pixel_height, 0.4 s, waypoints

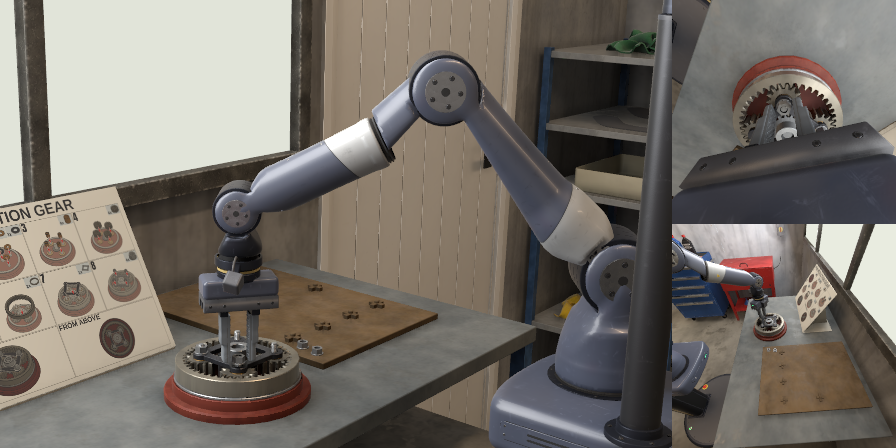R -132 584 1486, 0 100 0, -96 0 -29, 27. Base. Camera 673, 1 25 97, 100 -2 0

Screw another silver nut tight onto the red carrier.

R238352090500453500473 B500500500
